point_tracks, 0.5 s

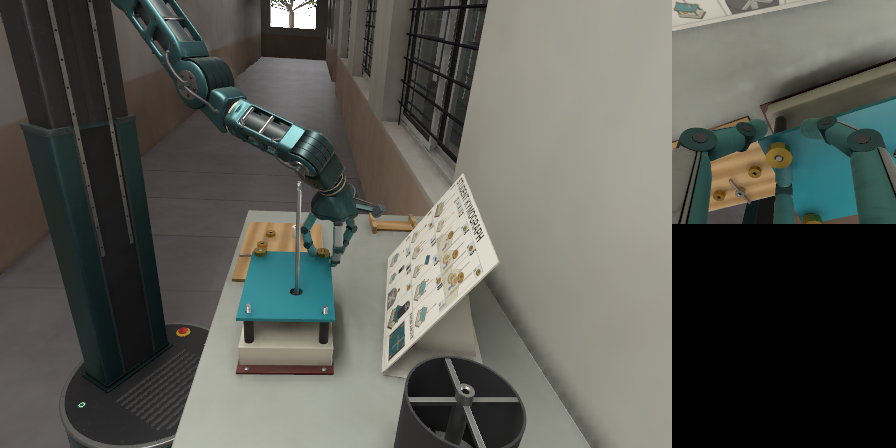R -12 62 907, -9 89 44, -73 25 -64, 44, tips 0 -27 152, 24 14 152, -32 18 154. Base. Camera 586, 6 -90 -44
0: (334.1, 200.9, 0.853)
1: (340.3, 247.9, 0.927)
2: (318.0, 256.6, 0.886)
3: (0.000, -0.027, 0.152)
4: (0.024, 0.014, 0.152)
5: (-0.032, 0.018, 0.154)
base: (0.000, 0.000, 0.000)

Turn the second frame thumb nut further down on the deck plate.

0: (317.1, 195.3, 0.873)
1: (324.0, 242.2, 0.945)
2: (303.3, 249.8, 0.908)
3: (0.000, -0.028, 0.152)
4: (0.024, 0.014, 0.153)
5: (-0.023, 0.014, 0.152)
base: (0.000, 0.000, 0.001)
